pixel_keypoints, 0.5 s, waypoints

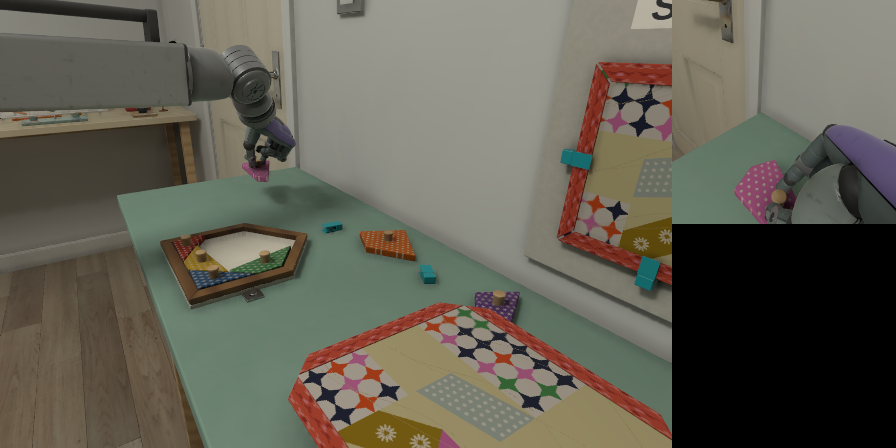R -157 -126 839, -39 69 61, 64 -27 72, 0, tips 15 38 121, 16 64 122, 7 34 78, -9 29 70, -18 31 63. Base. Camera 299, 0 -92 -40

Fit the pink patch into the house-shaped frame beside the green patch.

R427335434414413461427411457t501504499i500496499m500500500r500500499l501500501 B500500500
